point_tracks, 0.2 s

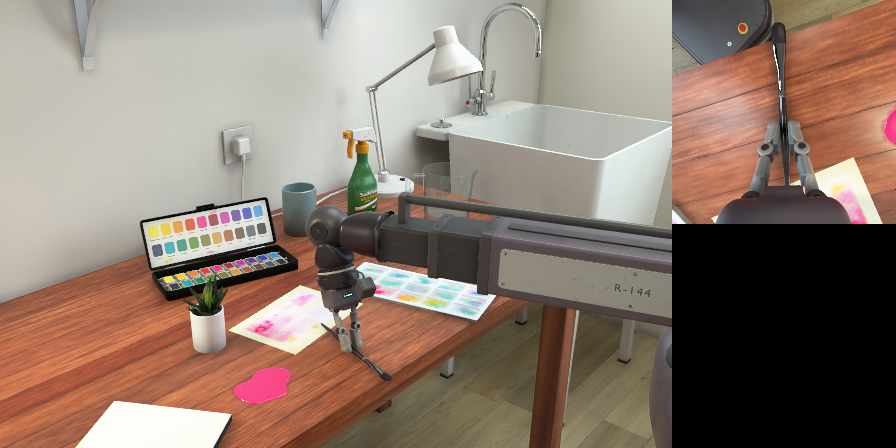R 25 197 1156, 19 98 6, -85 20 -49, 8. Camera 613, -2 -93 -36
0: (336.1, 271.7, 1.148)
1: (357.3, 340.1, 1.162)
2: (342.9, 345.0, 1.149)

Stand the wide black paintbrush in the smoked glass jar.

0: (336.0, 264.0, 1.143)
1: (356.7, 333.1, 1.157)
2: (343.5, 337.4, 1.144)
